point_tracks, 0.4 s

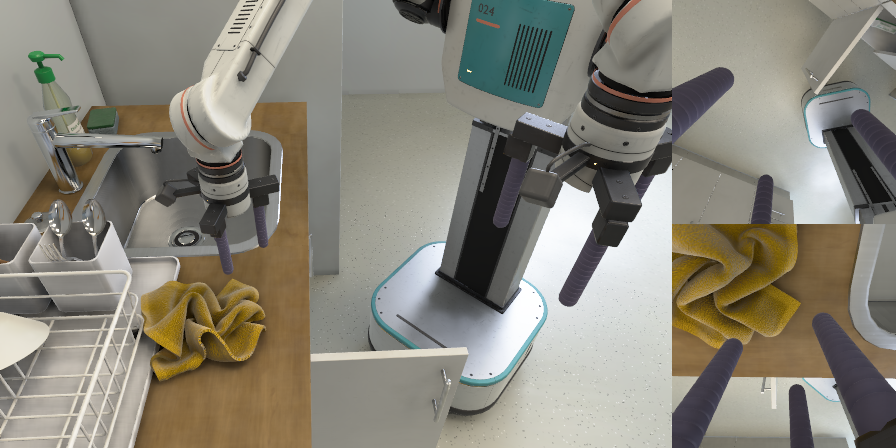R -163 40 777, -1 74 67, -78 -43 46, 72. L 234 24 493, 0 74 68, -74 -45 49, 116. Camera 1520, 1 -74 -67
0: (224.8, 189.8, 0.696)
1: (255.3, 260.2, 0.755)
2: (217.2, 234.7, 0.798)
10: (603.6, 148.6, 0.412)
11: (499.4, 216.4, 0.526)
12: (627.1, 278.9, 0.460)

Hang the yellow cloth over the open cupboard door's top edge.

0: (226.1, 198.8, 0.706)
1: (256.0, 267.5, 0.766)
2: (218.4, 242.0, 0.808)
10: (603.5, 148.8, 0.412)
11: (499.4, 216.7, 0.526)
12: (627.1, 279.2, 0.460)
